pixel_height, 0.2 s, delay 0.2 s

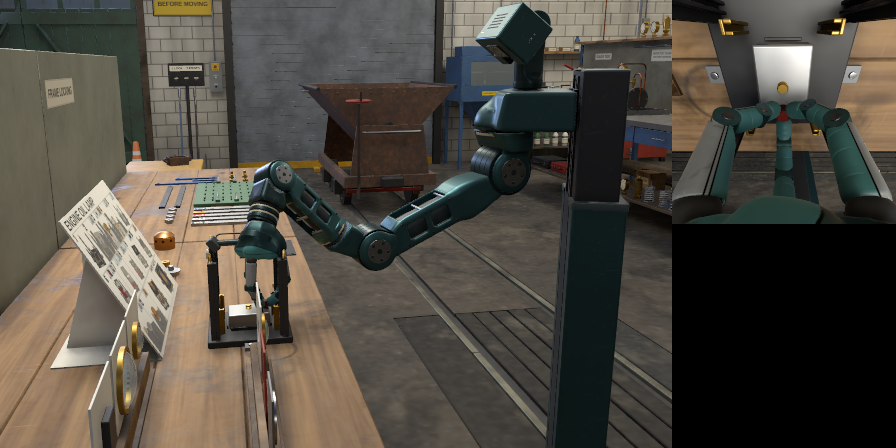R -150 454 1262, 0 100 0, 36 0 93, 9, tips 0 -13 151, 10 6 151, -11 7 151. Base. Camera 517, 0 23 97, 100 1 0

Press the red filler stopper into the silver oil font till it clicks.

R262299061500500500521t500529480i466480469m535479469
